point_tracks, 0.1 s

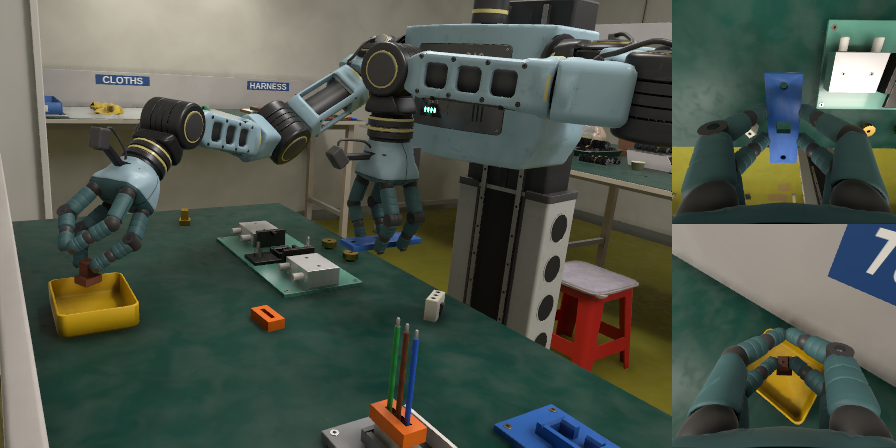R -305 32 693, -35 78 -51, -91 -16 38, 0, tips 19 -4 131, 19 9 130, -19 13 130, -19 -14 131. L 62 18 788, -6 96 27, -51 -26 82, 28, tips 18 22 131, 19 -23 131, -19 -23 131, -19 22 130. Base. Camera 319, 6 -96 -27
0: (134.2, 175.2, 0.754)
1: (87.3, 250.9, 0.689)
2: (74.9, 247.9, 0.696)
3: (0.019, -0.004, 0.131)
4: (0.019, 0.009, 0.130)
5: (-0.019, 0.013, 0.130)
6: (-0.019, -0.014, 0.131)
10: (387.7, 148.5, 0.756)
11: (370.6, 231.4, 0.807)
12: (390.7, 241.1, 0.768)
13: (0.018, 0.022, 0.131)
14: (0.019, -0.023, 0.131)
15: (-0.019, -0.023, 0.131)
16: (-0.019, 0.022, 0.130)
base: (0.000, 0.000, 0.000)

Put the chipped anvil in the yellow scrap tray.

0: (134.6, 178.0, 0.755)
1: (87.9, 253.8, 0.690)
2: (75.5, 250.8, 0.698)
3: (0.019, -0.002, 0.130)
4: (0.019, 0.005, 0.129)
5: (-0.019, 0.008, 0.129)
6: (-0.019, -0.009, 0.129)
10: (387.7, 148.0, 0.756)
11: (373.6, 232.4, 0.801)
12: (387.5, 239.1, 0.774)
13: (0.018, 0.006, 0.125)
14: (0.019, 0.003, 0.120)
15: (-0.019, 0.002, 0.121)
16: (-0.019, -0.001, 0.122)
